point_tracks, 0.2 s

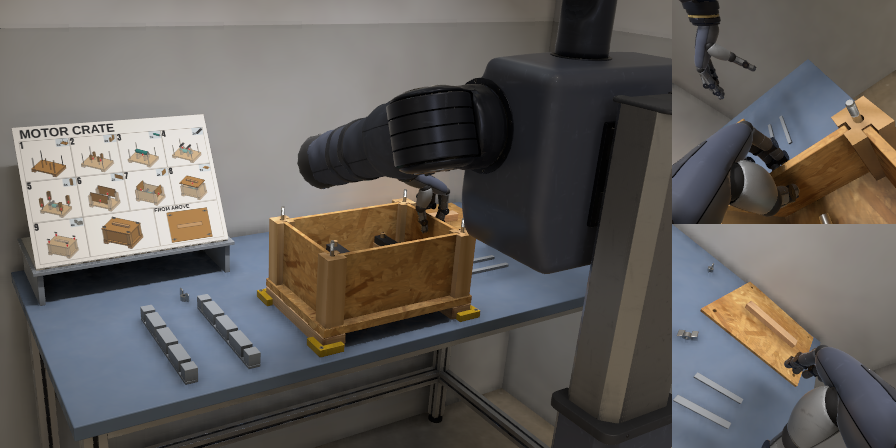R 428 -86 1826, -4 94 35, -48 -33 82, 96, tips 15 -13 123, 21 106 124, 4 106 125, -13 107 121, -28 104 102. L 207 3 1658, -1 93 37, -85 19 -49, 15, tips 14 -32 125, 20 -61 126, 4 -62 127, -10 -40 66, -22 -39 60. Base. Camera 737, 4 -94 -35
0: (518.7, 138.9, 1.784)
1: (528.9, 194.5, 1.779)
2: (496.7, 180.7, 1.874)
3: (0.015, -0.013, 0.123)
4: (0.021, 0.106, 0.124)
5: (0.004, 0.106, 0.125)
6: (-0.013, 0.107, 0.121)
7: (-0.028, 0.104, 0.102)
10: (432.8, 171.9, 1.614)
11: (423.6, 225.8, 1.649)
12: (436.0, 222.9, 1.666)
13: (0.014, -0.032, 0.125)
14: (0.020, -0.061, 0.126)
15: (0.004, -0.062, 0.127)
16: (-0.010, -0.040, 0.066)
17: (-0.022, -0.039, 0.060)
base: (0.000, 0.000, 0.000)

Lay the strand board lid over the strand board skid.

0: (518.7, 138.9, 1.784)
1: (528.9, 194.5, 1.779)
2: (496.8, 180.7, 1.874)
10: (432.9, 171.8, 1.614)
11: (421.0, 226.3, 1.645)
12: (438.7, 222.1, 1.670)
13: (0.015, -0.025, 0.124)
14: (0.022, -0.069, 0.125)
15: (0.005, -0.069, 0.126)
